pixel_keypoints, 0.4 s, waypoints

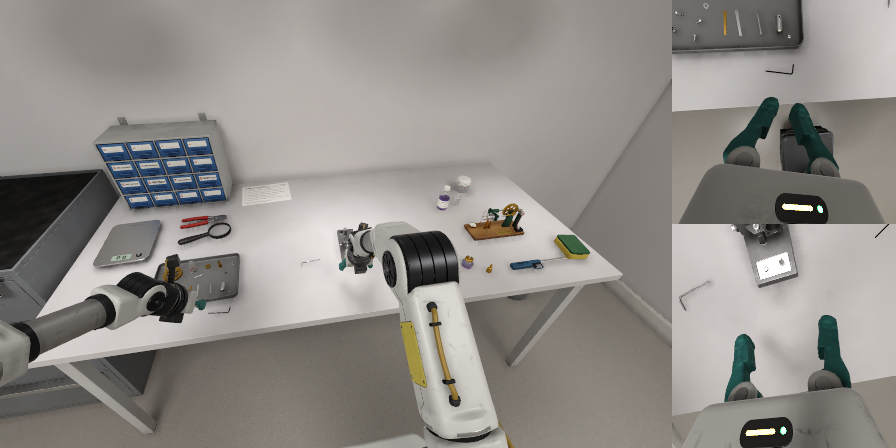R 61 125 901, -4 42 91, 99 -8 8, 72. L -340 193 711, 6 35 94, 99 7 -9, 13. Camera 1493, 0 -77 -64

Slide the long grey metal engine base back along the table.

R527543421506566430537561431 L329609499366619499353617499
